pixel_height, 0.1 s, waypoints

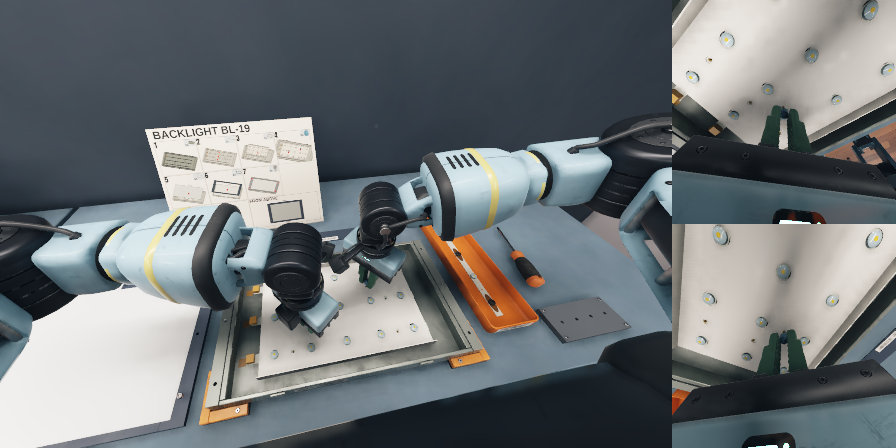R 71 443 270, -1 100 1, -77 -1 64, 11. L -53 442 175, 0 100 1, 77 0 -64, 11. Base. Head -10 45. Camera 493, 0 70 71, 100 0 0

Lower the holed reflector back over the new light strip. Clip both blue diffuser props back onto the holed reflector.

R367280046500499500489 L308323045500499500489 B500500500
